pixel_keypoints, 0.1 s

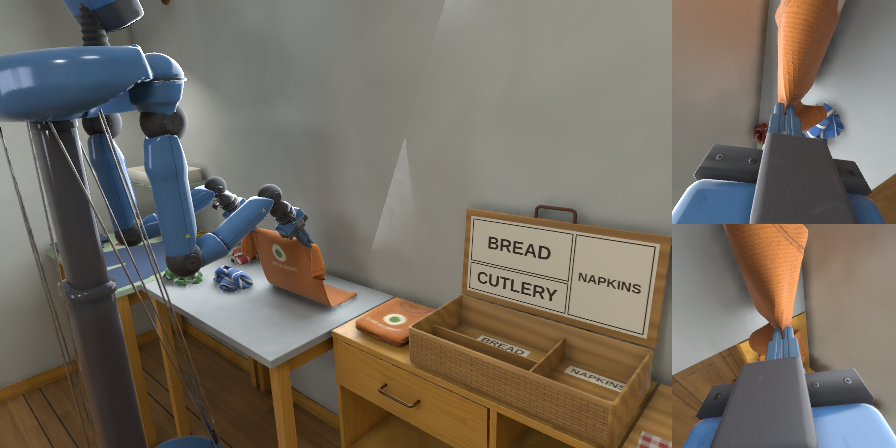R -97 60 1594, 47 65 60, 54 -75 38, 3. L -319 15 1820, 47 65 60, -54 75 -38, 3. Base. Camera 1547, -7 -96 -27

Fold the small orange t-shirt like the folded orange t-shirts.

R446503494465539496467535493 L392484495411517496413513494 B500500500
